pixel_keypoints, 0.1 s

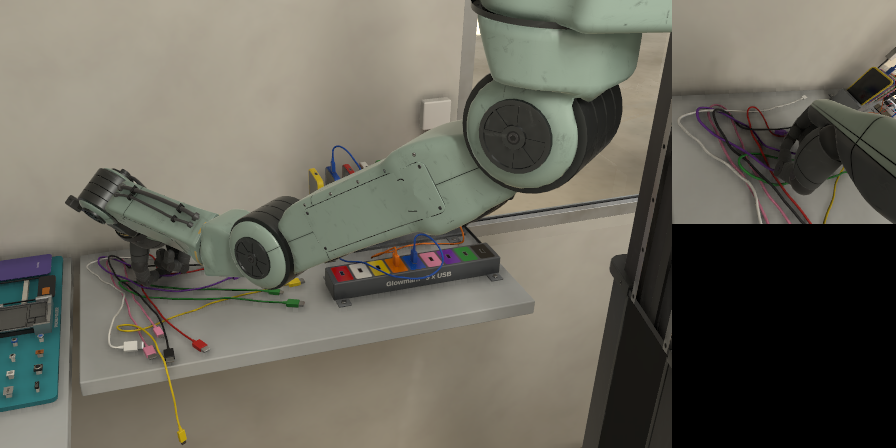R -322 103 1408, -11 86 50, 57 -36 74, 0, tips 23 49 128, 25 61 130, 8 54 75, -13 52 67. Camera 1612, -1 -88 -47

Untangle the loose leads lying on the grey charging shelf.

R323497503319584503329575505t505528478i507474477m500500501r500500500
